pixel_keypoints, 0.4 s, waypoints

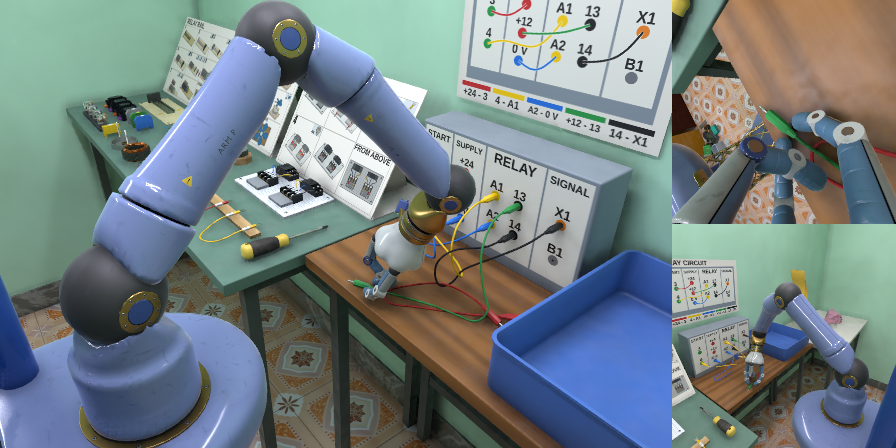R 61 103 940, -42 61 67, 74 66 -14, 28, tips 0 28 102, 17 9 146, -16 9 146. Base. Camera 582, -2 -86 -50

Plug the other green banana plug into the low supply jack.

R566528503521572503544602502t500500500i500506501m498505501 B500500500
